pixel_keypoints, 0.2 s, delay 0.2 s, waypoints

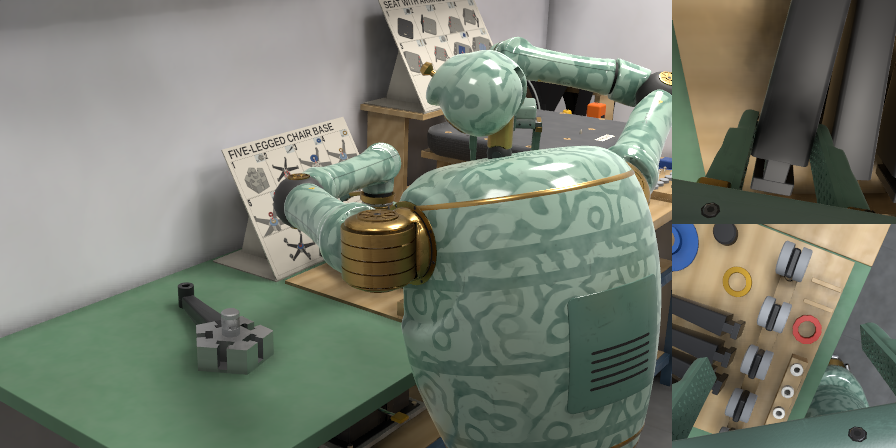R 341 -139 1912, 2 85 53, 99 4 -10, 110. L 83 81 1912, 0 95 32, 80 -19 56, 39. Base. Camera 758, 0 -95 -32

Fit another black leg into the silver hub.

R669317500633395500697398500 L537419482545501481526508484 B500500500
